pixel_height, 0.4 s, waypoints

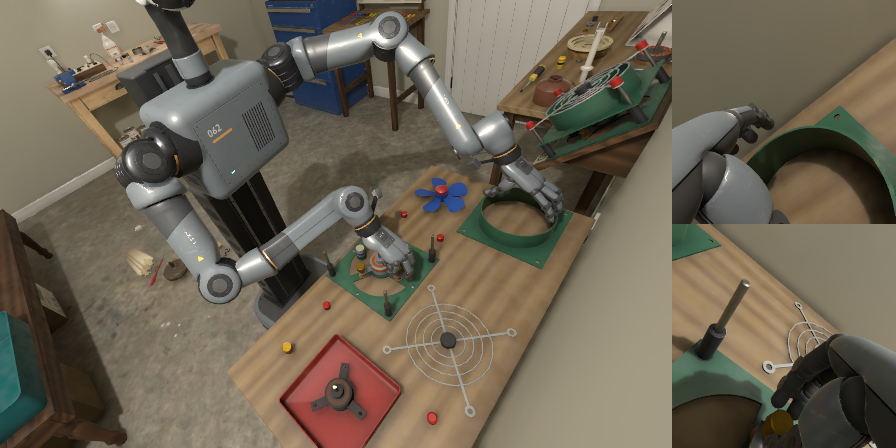R 23 678 461, 0 100 0, 73 -1 -69, 22, tips 15 28 123, 25 67 124, 6 67 125, -14 43 56. L 359 657 592, 0 100 0, -72 0 69, 96, tips 17 37 106, 32 -130 107, 6 -131 107, -20 -131 104. Base. Camera 731, -15 72 68, 98 20 0

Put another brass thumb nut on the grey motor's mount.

R396266056500500500516t502491500i500507500m500507500r500498508 L516206074t500500500i500500500m500500501r500500500 B500500500
